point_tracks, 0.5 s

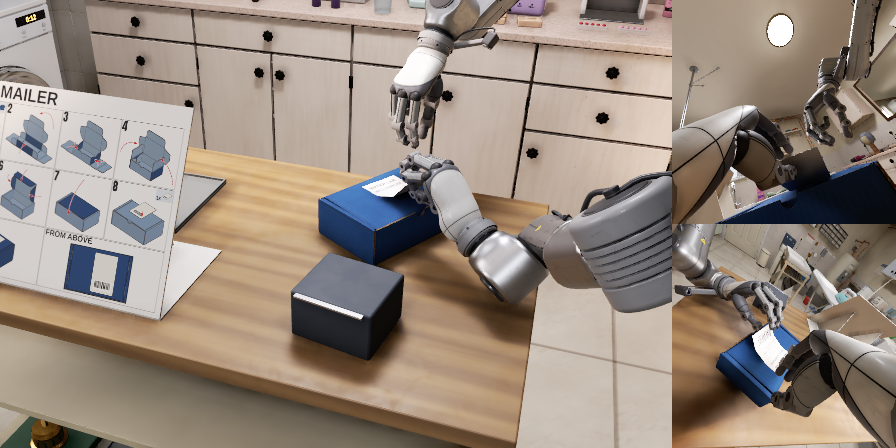R 144 -158 1206, -1 86 51, -63 39 -67, 24, tips 15 31 134, 26 71 135, 7 71 135, -11 44 72. L 126 -70 1100, -52 -17 84, 27 90 35, 17, tips 16 -34 134, 26 -67 136, 6 -68 135, -11 -43 71. Base. Camera 1410, 1 -86 -51
0: (420.9, 68.5, 1.145)
1: (422.7, 130.5, 1.221)
2: (409.1, 138.0, 1.191)
3: (0.015, 0.031, 0.134)
4: (0.026, 0.071, 0.135)
5: (0.007, 0.071, 0.135)
6: (-0.011, 0.044, 0.072)
10: (462.7, 189.5, 1.000)
11: (415.2, 190.6, 1.106)
12: (410.0, 169.4, 1.093)
13: (0.016, -0.034, 0.134)
14: (0.026, -0.067, 0.136)
15: (0.006, -0.068, 0.135)
16: (-0.011, -0.043, 0.071)
base: (0.000, 0.000, 0.000)

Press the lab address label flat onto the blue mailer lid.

0: (420.9, 68.5, 1.145)
1: (422.7, 130.5, 1.221)
2: (409.0, 138.0, 1.191)
3: (0.016, 0.031, 0.134)
4: (0.026, 0.071, 0.136)
5: (0.007, 0.071, 0.136)
10: (461.1, 187.4, 1.004)
11: (413.9, 188.9, 1.111)
12: (408.6, 167.4, 1.098)
15: (0.006, -0.067, 0.135)
